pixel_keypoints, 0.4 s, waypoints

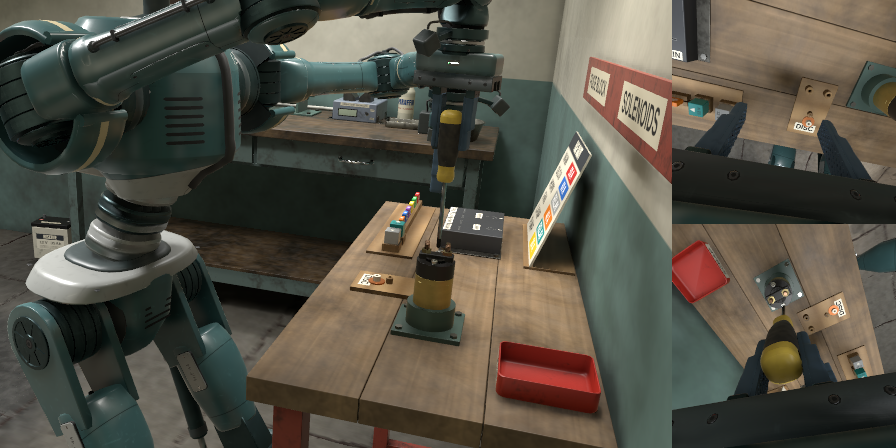R 162 -119 913, -6 95 31, -87 -20 44, 29. L 178 -77 1111, -6 95 31, -26 28 -92, 78. Base. Camera 428, 6 -95 -30

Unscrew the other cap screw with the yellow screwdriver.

R623243498615376499612372496 L610328500 B500500500
